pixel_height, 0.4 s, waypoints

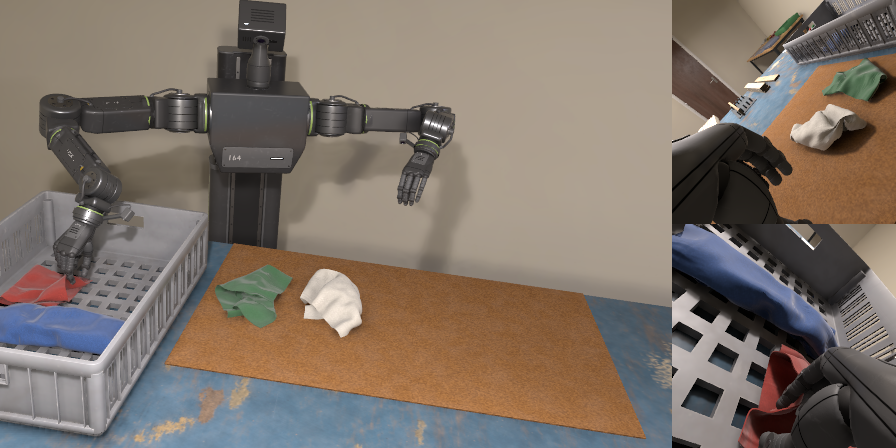R -481 769 1293, 0 100 0, -39 0 -92, 12, tips 12 22 104, 13 57 105, 5 37 62, -8 33 55, -18 33 50. L 236 620 1549, -7 99 -15, 41 17 90, 40, tips 13 -13 104, 18 -66 105, 3 -65 105, -11 -66 102, -23 -68 92. Base. Camera 807, 4 41 91, 99 -10 0

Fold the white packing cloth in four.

R096210191488474504499t500500500i499501500m500500500r500500500l500500500 L405197188500500500500t500500500i500500501m500500500r501500499l500500500
